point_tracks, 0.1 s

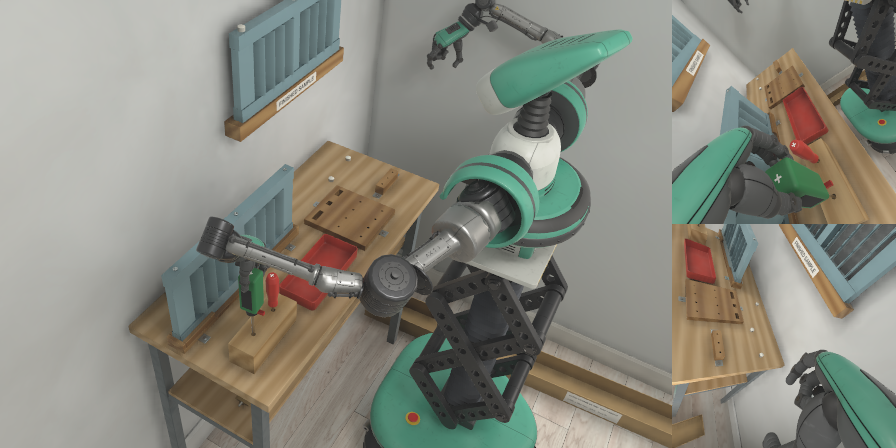R 332 -487 2000, -6 73 68, -96 14 -23, 41, tips 16 9 116, 15 85 118, 6 43 74, -9 40 66, -21 39 59. L -181 116 1377, -8 75 65, -39 58 -72, 36, tips 13 -24 128, 26 -75 127, 4 -76 127, -10 -40 66, -22 -40 59. Base. Camera 1291, 6 -73 -68
0: (449.2, 29.4, 1.918)
1: (451.2, 64.8, 2.007)
2: (433.1, 66.4, 1.993)
3: (0.016, 0.009, 0.116)
4: (0.015, 0.085, 0.118)
5: (0.006, 0.043, 0.074)
6: (-0.009, 0.040, 0.066)
7: (-0.021, 0.039, 0.059)
10: (249.4, 235.9, 1.298)
11: (243.5, 286.2, 1.357)
12: (256.2, 269.3, 1.397)
13: (0.013, -0.024, 0.128)
14: (0.026, -0.075, 0.127)
15: (0.004, -0.076, 0.127)
16: (-0.010, -0.040, 0.066)
17: (-0.022, -0.040, 0.059)
base: (0.000, 0.000, 0.000)

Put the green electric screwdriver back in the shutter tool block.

0: (449.3, 29.4, 1.918)
1: (451.3, 64.8, 2.007)
2: (433.3, 66.4, 1.993)
3: (0.015, 0.009, 0.116)
6: (-0.009, 0.041, 0.066)
10: (249.7, 244.5, 1.315)
11: (245.6, 291.5, 1.379)
12: (254.8, 279.1, 1.408)
13: (0.015, -0.053, 0.121)
14: (0.024, -0.060, 0.124)
15: (0.003, -0.062, 0.123)
